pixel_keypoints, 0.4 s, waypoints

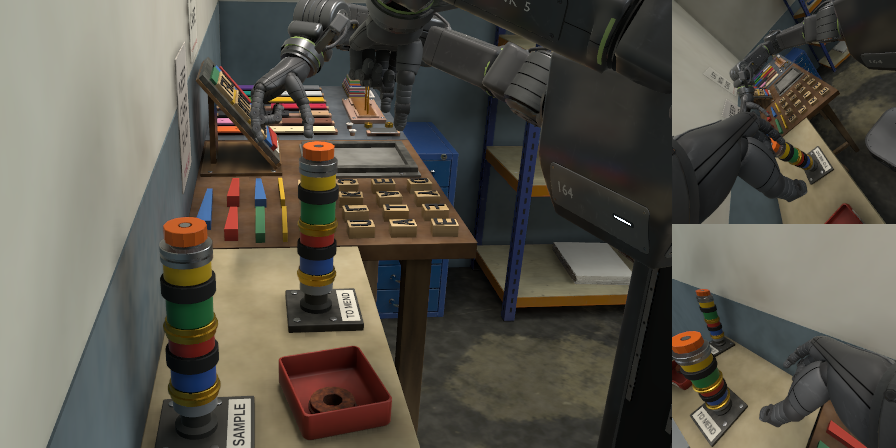R -74 -128 1037, 19 96 -19, -93 12 -34, 39, tips 13 4 105, 12 75 105, 6 37 62, -8 34 55, -18 33 50. L 60 -120 780, -4 92 39, 15 39 -91, 36, tips 13 -6 104, 12 -73 105, 5 -36 62, -8 -34 55, -18 -33 49. Base. Camera 1346, 3 -92 -39

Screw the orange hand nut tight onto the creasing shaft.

R432245500465361500428365501t500500500i500500500m500500500r500500500l501499500 L565154496563340496552321496t500500500i500500500m500499500l500500500 B500500500
